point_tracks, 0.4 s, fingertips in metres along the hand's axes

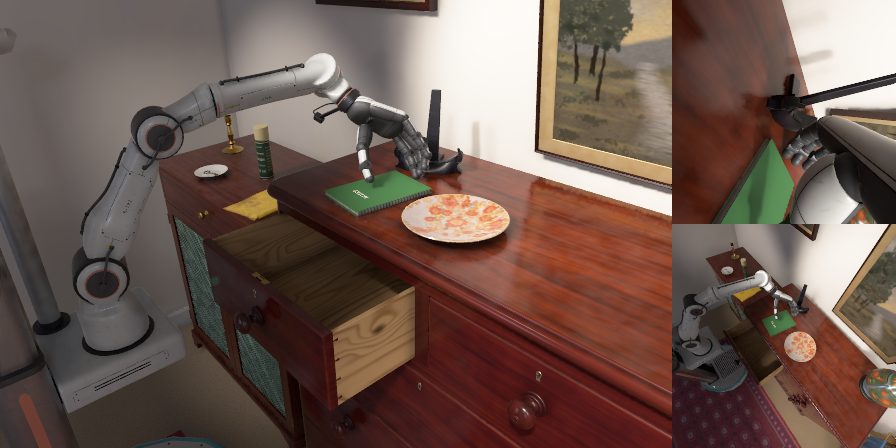R 140 -123 1330, 22 95 -24, 91 -11 39, 110, tips 21 1 176, 29 133 178, 6 132 178, -18 133 173, -39 135 152. Camera 1753, -6 -89 -46
0: (380.7, 127.6, 1.359)
1: (368.6, 174.4, 1.305)
2: (415.3, 170.4, 1.356)
3 thumb: (0.021, 0.001, 0.176)
4 index: (0.029, 0.133, 0.178)
5 middle: (0.006, 0.132, 0.178)
6 ring: (-0.018, 0.133, 0.173)
7 little: (-0.039, 0.135, 0.152)

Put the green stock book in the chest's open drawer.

0: (367.2, 132.3, 1.337)
1: (353.9, 180.1, 1.284)
2: (402.0, 176.0, 1.334)
4 index: (0.030, 0.132, 0.178)
7 little: (-0.039, 0.136, 0.152)
